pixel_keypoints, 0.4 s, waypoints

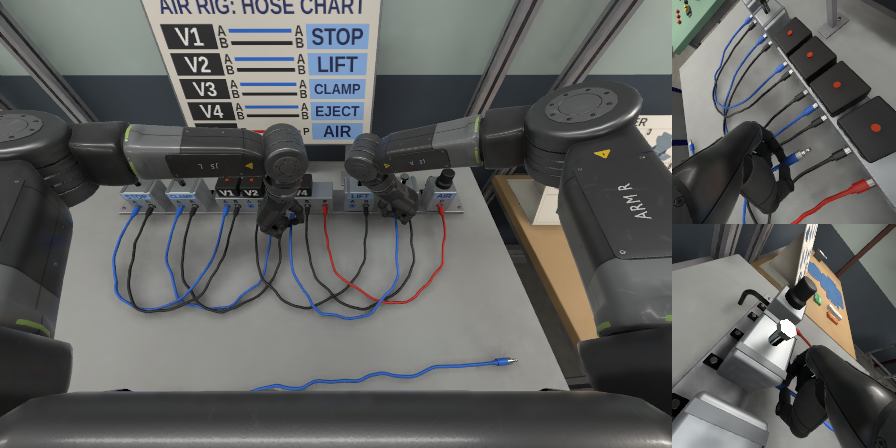R 153 -15 666, -5 62 78, 100 7 1, 0, tips 16 39 105, 19 55 108, 7 45 63, -10 43 56, -22 42 51. L -99 7 595, 41 53 75, 91 -30 -29, 0, tips 18 -38 106, 19 -54 107, 6 -45 63, -10 -43 56, -22 -41 51. Base. Head 0 54. Camera 1425, 0 -58 -82

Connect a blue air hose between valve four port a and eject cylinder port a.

R569437500551486501562488501t505521485i506477483m500500500r500499500l500500500 L425456501462500499452506502t503478484i505521484m500500500r500501500l500500500 B500500500 E499500
